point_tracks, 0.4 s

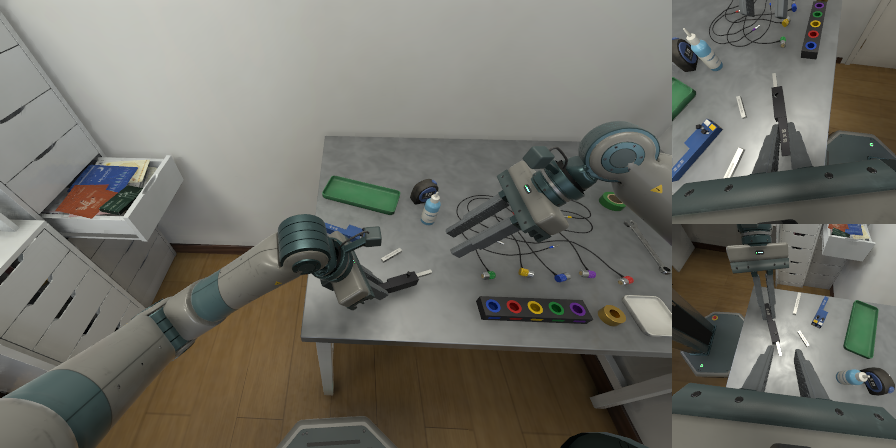R 235 32 562, -57 51 64, 6 -76 65, 38. L 89 137 610, 53 42 74, 31 72 -62, 16. Camera 606, 0 -65 -76
0: (515.9, 205.7, 0.485)
1: (459.2, 251.9, 0.543)
2: (452.8, 228.2, 0.581)
10: (349.5, 271.2, 0.521)
11: (380.9, 295.2, 0.599)
12: (374.1, 280.7, 0.621)

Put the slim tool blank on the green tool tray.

0: (492.3, 219.2, 0.513)
1: (440.8, 261.8, 0.571)
2: (435.9, 238.5, 0.609)
10: (331.3, 239.9, 0.550)
11: (363.3, 271.4, 0.620)
12: (362.5, 263.3, 0.633)
